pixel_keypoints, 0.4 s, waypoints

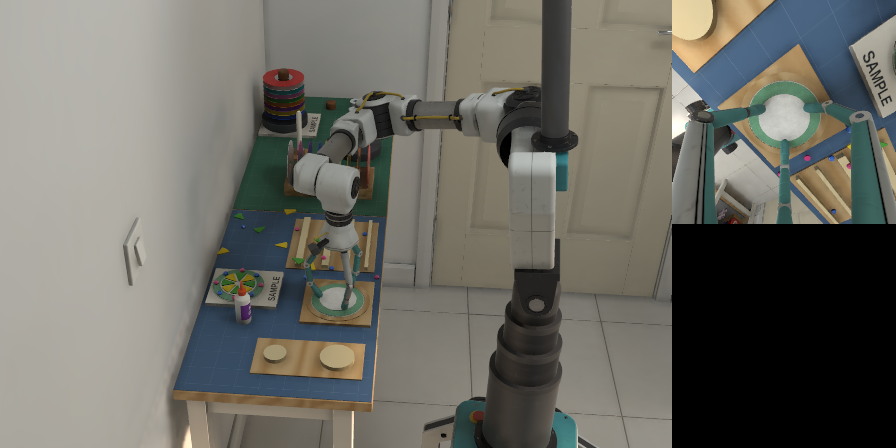R 5 159 2123, -1 83 56, -34 -53 78, 67, tips 0 -39 199, 36 20 199, -34 22 200. Base. Camera 2099, 0 -83 -56

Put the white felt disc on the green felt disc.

R500538498507623495493586499t500493501i502502500m496500500 B500500500
